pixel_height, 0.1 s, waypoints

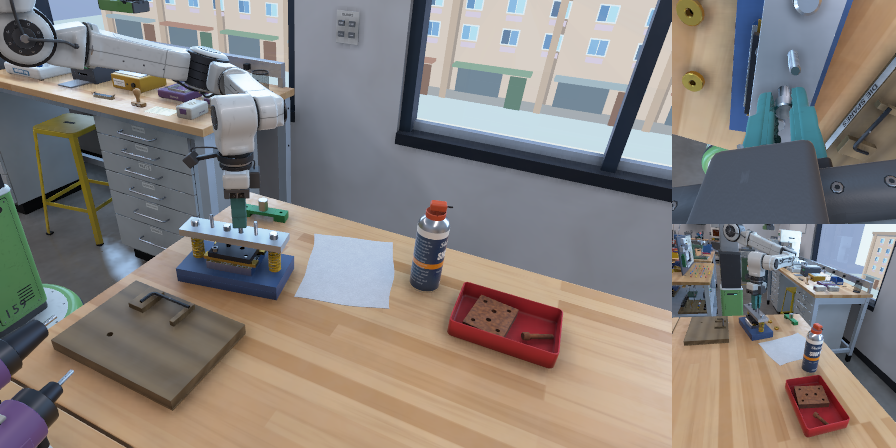R -182 519 869, -1 100 -1, 15 -1 -99, 14. Base. Camera 667, 2 51 86, 100 -4 0

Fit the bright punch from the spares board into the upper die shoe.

R239222140501500500493 B499500500
